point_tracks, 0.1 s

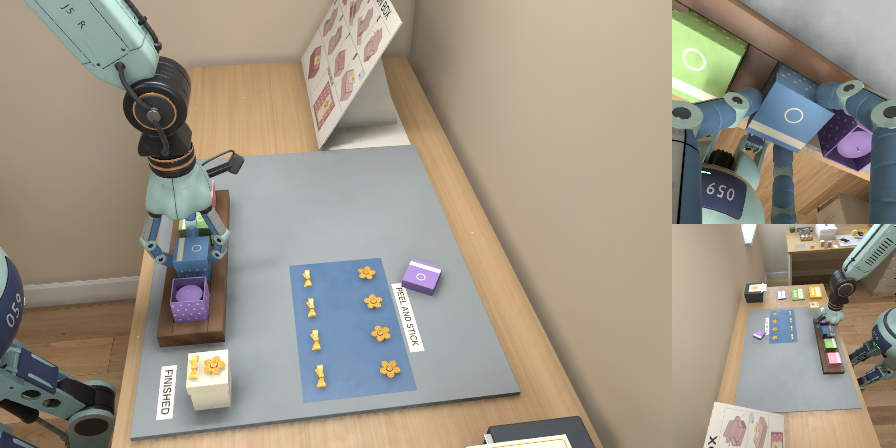R -215 35 860, -1 75 66, 13 66 -74, 49, tips 0 -27 146, 30 17 147, -31 17 146. Base. Camera 673, 1 -75 -66
0: (176.5, 182.1, 0.781)
1: (191.7, 230.9, 0.886)
2: (189.2, 262.9, 0.834)
3: (0.000, -0.027, 0.146)
4: (0.030, 0.017, 0.147)
5: (-0.031, 0.017, 0.146)
base: (0.000, 0.000, 0.000)

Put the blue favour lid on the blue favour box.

0: (177.0, 185.4, 0.783)
1: (191.9, 236.4, 0.883)
2: (190.0, 261.9, 0.843)
3: (0.000, -0.024, 0.145)
4: (0.023, 0.015, 0.145)
5: (-0.023, 0.014, 0.145)
